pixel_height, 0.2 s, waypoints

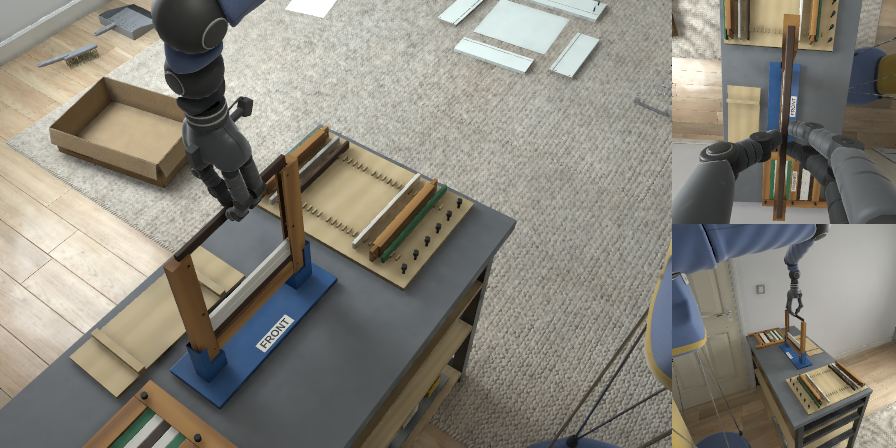R -186 815 743, 4 100 3, 80 -1 -60, 3, tips 0 -13 175, 15 12 178, -15 12 178. Base. Camera 1189, -2 76 65, 100 2 0

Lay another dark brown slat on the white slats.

R231202367497500503497t500521489i500481492m500483492 B500500500
